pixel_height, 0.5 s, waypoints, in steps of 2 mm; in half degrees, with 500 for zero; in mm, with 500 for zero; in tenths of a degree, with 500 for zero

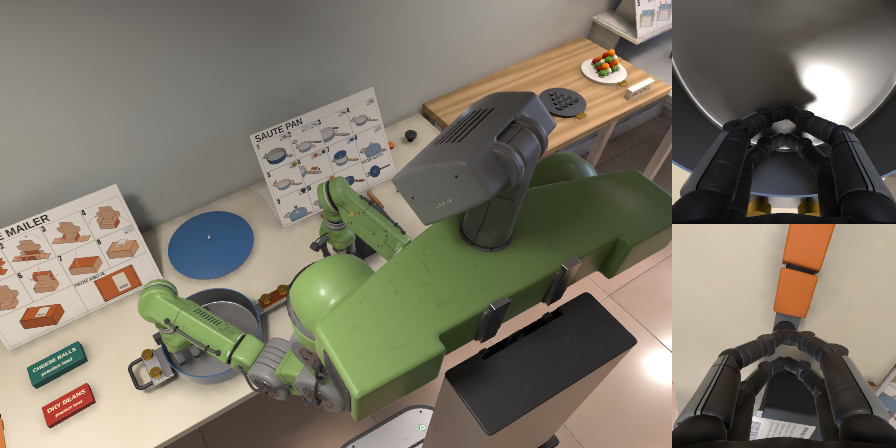R -35 1156 840, -1 100 -1, -73 -1 68, 0, tips 18 -4 145, 18 5 145, -18 4 146, -18 -5 147. L -421 1204 588, -1 100 1, 55 1 -83, 0, tips 18 7 145, 18 -2 145, -18 -3 145, -18 6 145. Base. Camera 2041, -3 77 64, 100 3 0

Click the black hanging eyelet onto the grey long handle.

R336256442501500498501t501490500i500506498m500506497r500495497 L188352413499500499500t500470481i500538468m500540469r500458468 B500500500
